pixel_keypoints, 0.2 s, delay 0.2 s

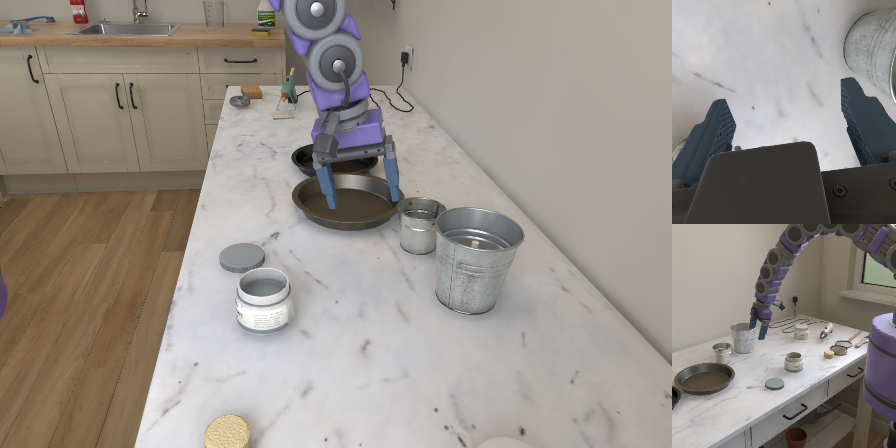R 41 -46 739, 22 79 57, 97 -11 -22, 86. Base. Camera 487, 3 -87 -49

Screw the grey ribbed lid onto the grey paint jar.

R453366557431488506494452593 B500500500
